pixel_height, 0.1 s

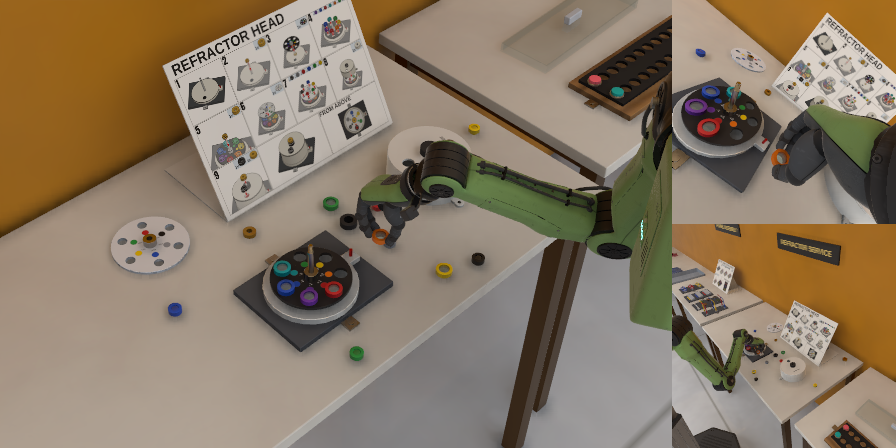R 86 1202 1203, 0 100 0, -75 0 66, 21, tips 15 26 124, 23 63 125, 6 63 125, -10 43 56. Base. Camera 1286, 1 70 71, 100 -1 0

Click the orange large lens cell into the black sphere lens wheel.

R375228099500499500485t502516495i499491497m500493497r500500500
